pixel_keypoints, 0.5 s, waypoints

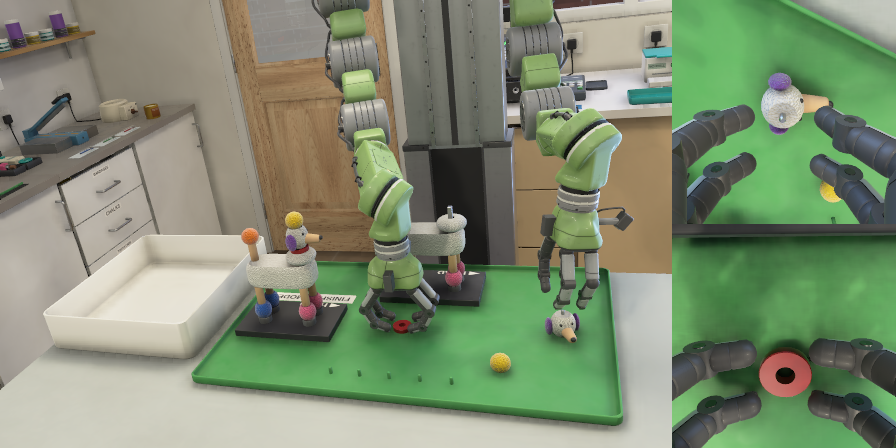R 119 185 1144, 15 90 40, 94 -1 -34, 29, tips 19 -23 131, 18 22 131, -18 23 131, -18 -23 131. L 368 110 1029, 1 92 39, 6 39 -92, 38, tips 19 27 147, 18 -27 146, -18 -27 147, -18 27 147. Base. Camera 647, -15 -91 -40

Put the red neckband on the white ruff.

R557566502553653501576654502t500504500i500496500m500496500r500504500 L735498500732613503719589498t499501499i500500500m500500499r500500500 B500500500
